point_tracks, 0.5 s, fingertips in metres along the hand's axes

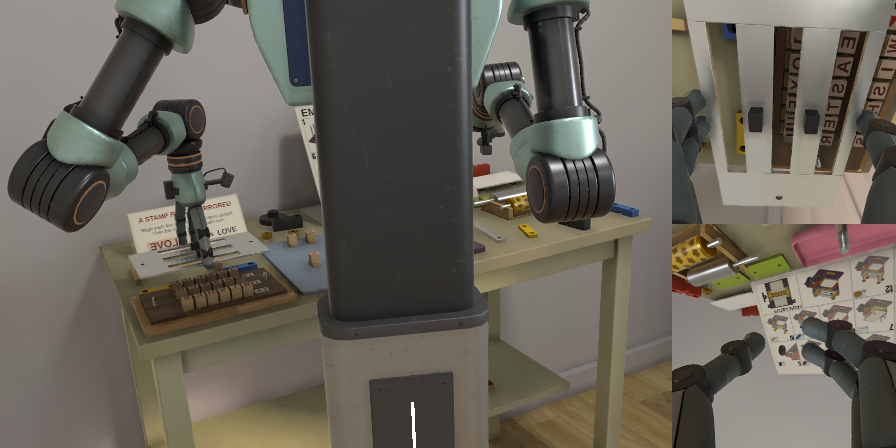R 275 -169 1391, -1 31 95, -100 7 -4, 29, tips 0 -24 146, 12 22 147, -12 22 147. L -250 45 1226, 7 95 31, 43 25 -87, 118, tips 0 68 147, 12 -68 148, -12 -68 147. Base. Camera 479, -7 -95 -30
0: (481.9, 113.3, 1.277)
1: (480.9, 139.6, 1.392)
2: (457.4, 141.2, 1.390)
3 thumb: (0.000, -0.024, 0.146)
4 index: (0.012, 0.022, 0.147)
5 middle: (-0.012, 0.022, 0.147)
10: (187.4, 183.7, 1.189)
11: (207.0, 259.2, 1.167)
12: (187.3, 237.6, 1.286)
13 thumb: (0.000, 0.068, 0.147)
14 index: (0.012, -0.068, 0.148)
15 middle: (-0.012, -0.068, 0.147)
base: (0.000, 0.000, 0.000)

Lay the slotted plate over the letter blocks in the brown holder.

0: (482.5, 113.2, 1.276)
1: (481.5, 139.5, 1.391)
2: (457.9, 141.2, 1.389)
10: (199.2, 204.6, 1.153)
11: (217.8, 281.6, 1.135)
12: (199.6, 260.0, 1.243)
13 thumb: (0.000, 0.045, 0.151)
14 index: (0.012, -0.050, 0.151)
15 middle: (-0.012, -0.050, 0.151)
